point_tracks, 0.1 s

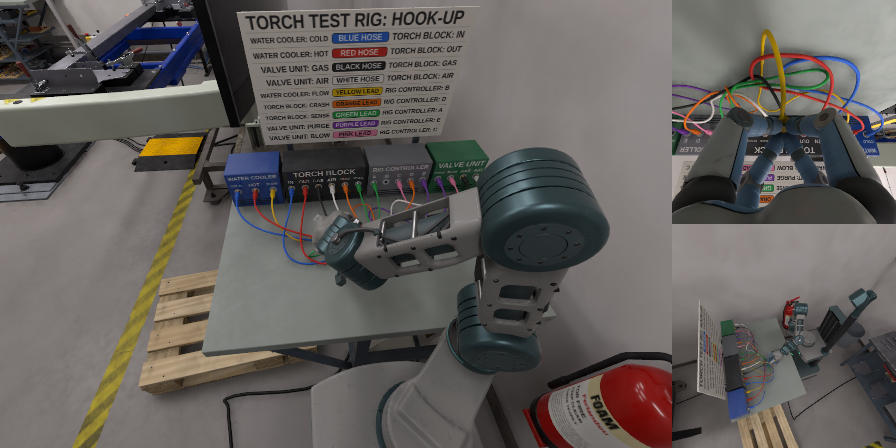R -8 20 739, -7 -4 100, -76 -64 -8, 5, tips 0 -16 153, 15 0 154, 0 8 151, -9 0 151. Base. Head -6 49. Camera 688, 0 -66 -75
0: (335.5, 234.3, 0.619)
1: (335.6, 233.5, 0.740)
2: (328.4, 227.5, 0.738)
3: (0.000, -0.016, 0.153)
4: (0.015, 0.000, 0.154)
5: (0.000, 0.008, 0.151)
6: (-0.009, 0.000, 0.151)
base: (0.000, 0.000, 0.000)
head: (-0.100, 0.849)

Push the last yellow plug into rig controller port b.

0: (356.9, 216.6, 0.643)
1: (353.0, 217.6, 0.764)
2: (347.5, 212.8, 0.762)
3: (0.000, 0.005, 0.140)
4: (-0.018, 0.000, 0.129)
5: (0.000, -0.018, 0.130)
6: (0.017, 0.000, 0.130)
head: (-0.101, 0.849)
